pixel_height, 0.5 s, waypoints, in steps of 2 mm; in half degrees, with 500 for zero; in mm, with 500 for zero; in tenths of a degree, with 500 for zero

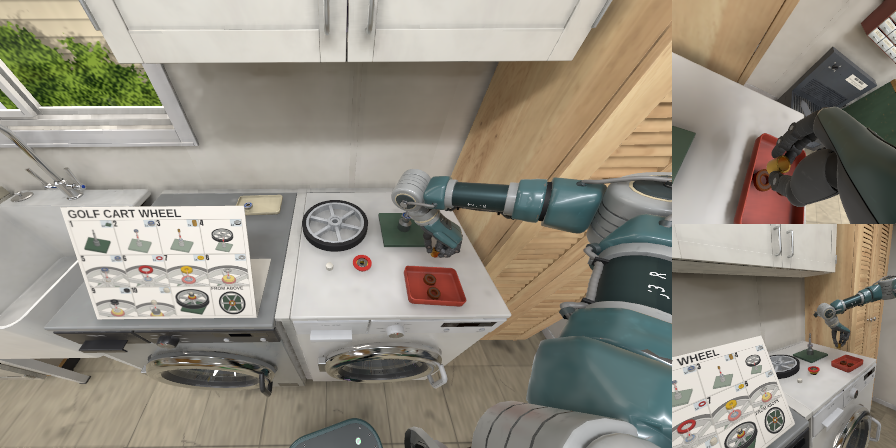R 273 488 384, 2 100 0, 96 -2 -26, 13, tips 15 33 124, 24 61 125, 6 61 125, -10 40 59, -21 40 54. Base. Camera 1450, 0 71 71, 100 0 0

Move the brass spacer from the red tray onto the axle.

R422202517500426499487t501508498i499496499m500497499r499502497l500501498 B500500500
